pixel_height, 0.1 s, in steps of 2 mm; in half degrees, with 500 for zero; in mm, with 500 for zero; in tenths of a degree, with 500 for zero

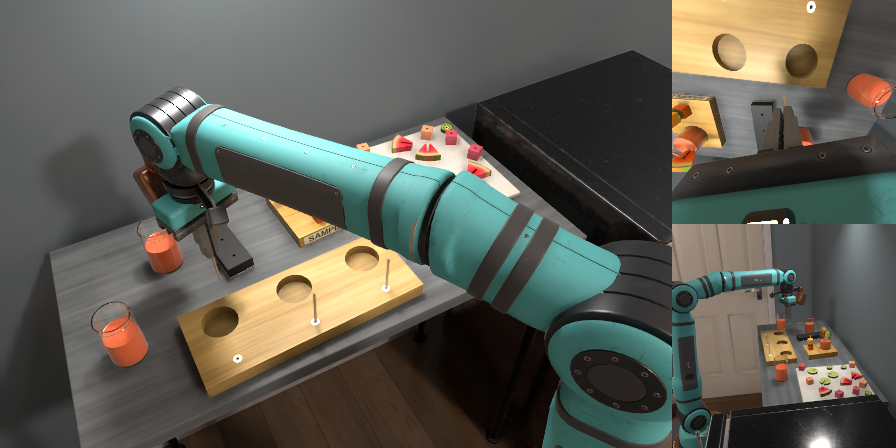R -224 608 577, -1 100 2, -67 1 -74, 3. Base. Camera 1625, -3 70 71, 100 5 0

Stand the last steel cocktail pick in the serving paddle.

R217289507500528501497 B500500500
